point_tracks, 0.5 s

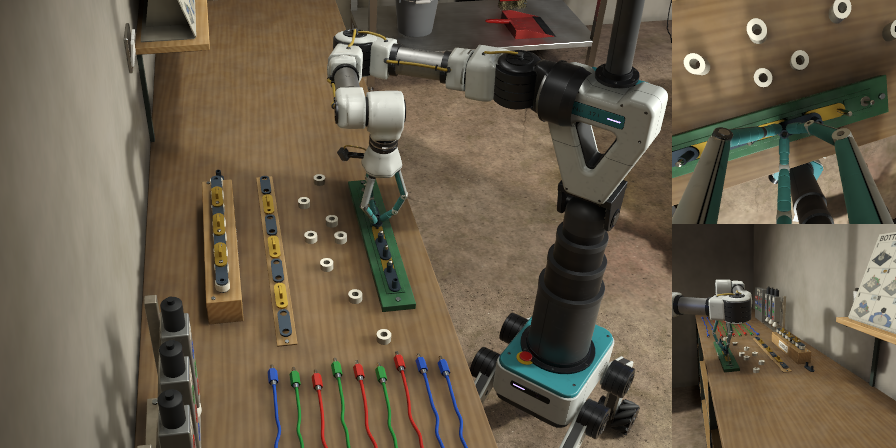R 92 -17 1871, -3 72 70, 60 -55 58, 8, tips 0 -10 199, 9 5 199, -9 6 199. Base. Camera 1185, 0 -79 -61
0: (379.6, 174.9, 1.787)
1: (372.5, 218.8, 1.863)
2: (379.6, 212.1, 1.879)
3: (0.000, -0.010, 0.199)
4: (0.009, 0.005, 0.199)
5: (-0.009, 0.006, 0.199)
base: (0.000, 0.000, 0.000)

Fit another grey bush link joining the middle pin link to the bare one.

0: (379.4, 178.8, 1.793)
1: (373.4, 221.6, 1.871)
2: (378.5, 216.7, 1.883)
3: (0.000, 0.000, 0.196)
4: (-0.005, -0.003, 0.193)
5: (0.005, -0.003, 0.193)
